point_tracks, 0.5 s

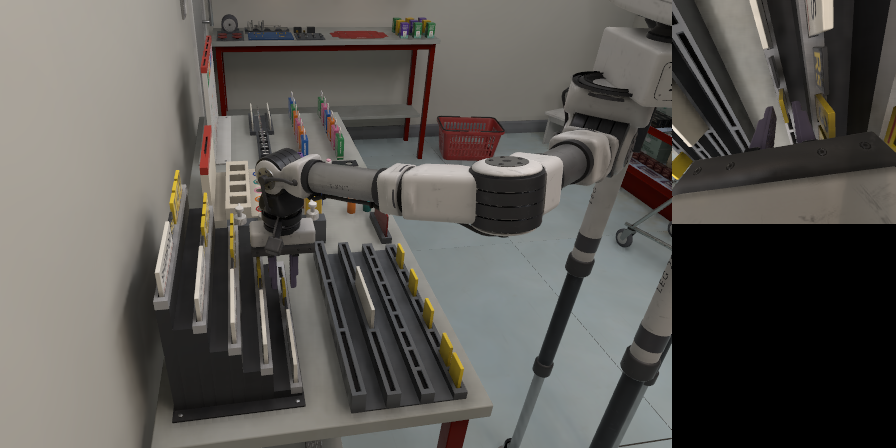R -97 105 958, -3 85 52, -98 6 -16, 24. Base. Camera 656, 3 -86 -52
0: (281.1, 224.6, 0.896)
1: (294.4, 278.6, 0.962)
2: (270.8, 280.5, 0.955)
base: (0.000, 0.000, 0.000)

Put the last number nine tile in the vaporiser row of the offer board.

0: (327.4, 195.2, 0.919)
1: (337.4, 250.0, 0.984)
2: (314.6, 251.6, 0.977)
